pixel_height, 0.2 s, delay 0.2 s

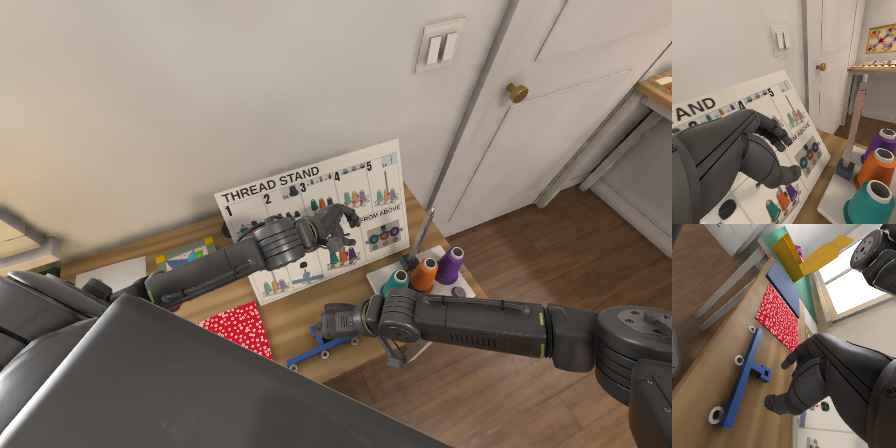R -6 669 182, -12 96 26, -99 -9 -11, 26, tips 13 13 104, 13 65 105, 5 36 62, -8 34 56, -18 33 50. L 35 544 345, 58 81 4, -13 14 -98, 27, tips 13 -19 104, 20 -59 105, 5 -59 105, -8 -34 56, -18 -33 50. Base. Head 23 56. Camera 740, 0 83 56, 100 0 0

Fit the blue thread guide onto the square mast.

R316329055511469493499t500500500i500500500m500500500r500500500l500500500 L349231194483492496500t500501500i500500500m500500500r500500500l499500499 B500500500
